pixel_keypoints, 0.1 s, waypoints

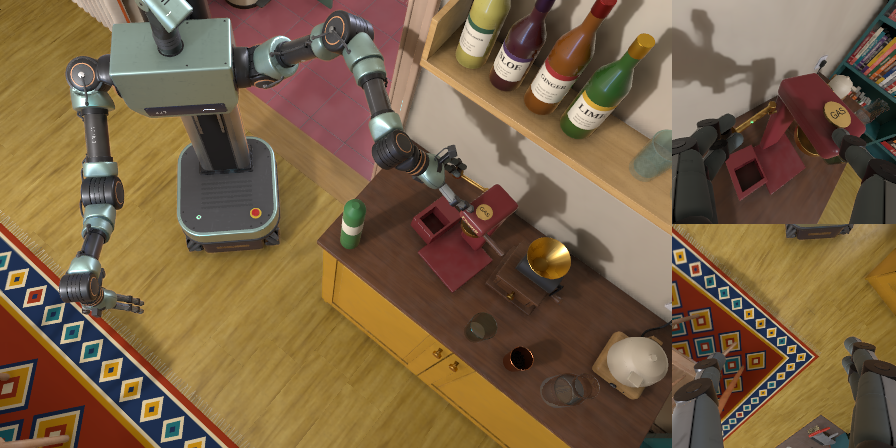R -627 239 1541, -3 36 93, 100 -8 6, 126, tips 0 -75 146, 12 74 147, -12 74 147. L 309 -89 1327, 79 32 53, 6 81 -58, 102, tips 0 62 144, 12 -60 146, -12 -54 147. Camera 2383, 3 -36 -93

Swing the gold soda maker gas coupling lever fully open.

R263611500253629500305623500 L591427517626481528619422515t500486502i500496500m500481496
